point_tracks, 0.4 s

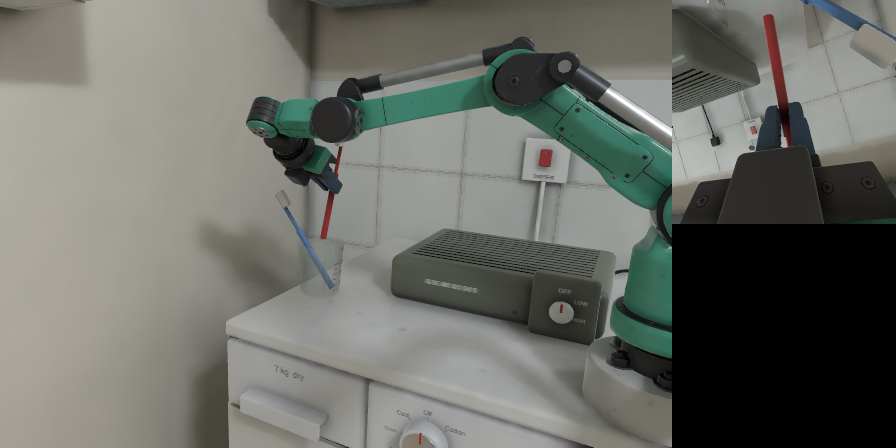R -10 -61 792, 43 40 81, -78 -27 56, 9. Camera 287, 3 -98 -22
0: (288.9, 141.3, 0.695)
1: (336.2, 185.1, 0.784)
2: (321.4, 180.7, 0.800)

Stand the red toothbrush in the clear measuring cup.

0: (285.8, 186.4, 0.708)
1: (330.4, 223.8, 0.800)
2: (320.4, 220.3, 0.811)
